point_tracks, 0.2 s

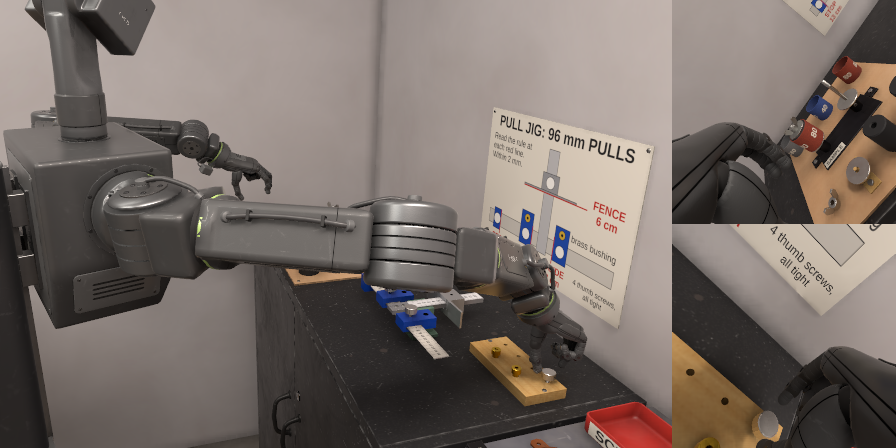R 344 225 931, -2 95 32, 95 -8 30, 21, tips 12 16 104, 13 62 105, 5 37 62, -8 34 56, -18 33 50. L -203 -78 1442, 17 80 57, -94 30 -14, 53, tips 12 -6 104, 20 -72 105, 5 -72 106, -8 -34 56, -18 -33 50. Base. Camera 561, 2 -95 -33
0: (560.5, 295.1, 0.893)
1: (538.9, 364.9, 0.925)
2: (560.3, 361.0, 0.937)
3: (0.012, 0.016, 0.104)
4: (0.013, 0.062, 0.105)
5: (0.005, 0.037, 0.062)
6: (-0.008, 0.034, 0.056)
7: (-0.018, 0.033, 0.050)
10: (240.2, 149.4, 1.373)
11: (238.9, 196.0, 1.437)
12: (267.3, 187.2, 1.447)
13: (0.012, -0.006, 0.104)
14: (0.020, -0.072, 0.105)
15: (0.005, -0.072, 0.106)
16: (-0.008, -0.034, 0.056)
17: (-0.018, -0.033, 0.050)
base: (0.000, 0.000, 0.000)

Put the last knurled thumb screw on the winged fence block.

0: (559.2, 297.7, 0.895)
1: (537.6, 367.1, 0.928)
2: (559.0, 363.2, 0.940)
3: (0.013, 0.016, 0.104)
